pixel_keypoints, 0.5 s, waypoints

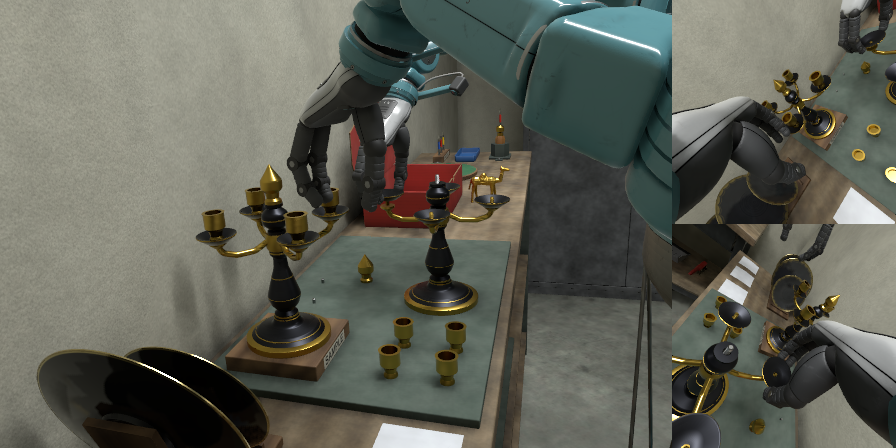R 79 -52 871, 8 95 30, -64 28 -71, 44, tips 15 17 124, 22 77 125, 4 75 125. L 9 -31 583, 8 95 30, 76 13 -64, 46, tips 15 -16 124, 21 -77 126, 4 -77 126. Camera 408, -8 -95 -30

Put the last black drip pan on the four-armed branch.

R545339503560451497540461509t501506500i500497500m500497500 L498275500535459497483450502t500501500i500499500m500500500
